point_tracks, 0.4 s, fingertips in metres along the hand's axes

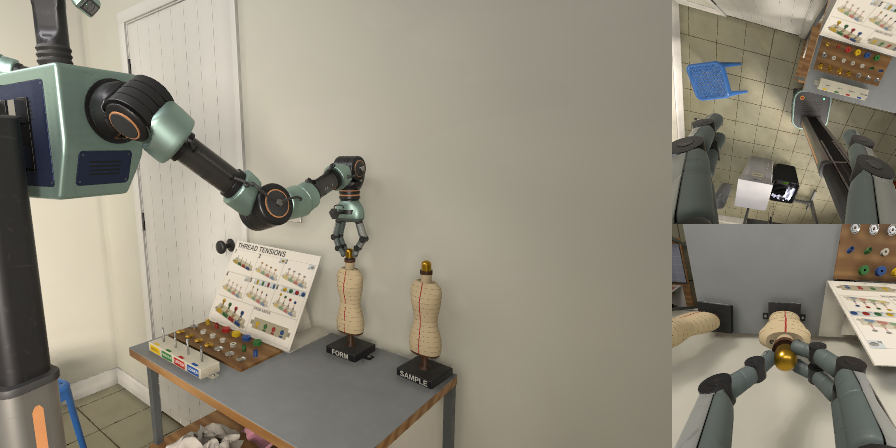R 40 77 1267, 1 99 16, -82 -8 57, 15, tips 0 -17 145, 12 15 146, -12 15 146. L -736 -169 1355, 2 99 16, 87 7 -50, 126, tips 0 75 145, 12 -74 147, -12 -74 147. Base. Camera 591, -2 -99 -16
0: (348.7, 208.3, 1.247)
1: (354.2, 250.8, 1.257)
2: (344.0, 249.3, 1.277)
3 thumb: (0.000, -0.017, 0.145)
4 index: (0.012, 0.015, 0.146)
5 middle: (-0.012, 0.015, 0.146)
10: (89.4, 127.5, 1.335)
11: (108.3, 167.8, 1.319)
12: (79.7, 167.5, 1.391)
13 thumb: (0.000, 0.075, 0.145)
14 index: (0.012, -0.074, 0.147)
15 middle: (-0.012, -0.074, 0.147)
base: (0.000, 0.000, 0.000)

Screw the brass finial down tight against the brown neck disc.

0: (348.1, 208.5, 1.245)
1: (348.8, 251.1, 1.255)
2: (348.3, 249.5, 1.275)
3 thumb: (0.000, -0.007, 0.141)
4 index: (0.012, 0.009, 0.144)
5 middle: (-0.012, 0.008, 0.144)
10: (89.3, 127.5, 1.335)
11: (108.2, 167.8, 1.319)
12: (79.6, 167.5, 1.391)
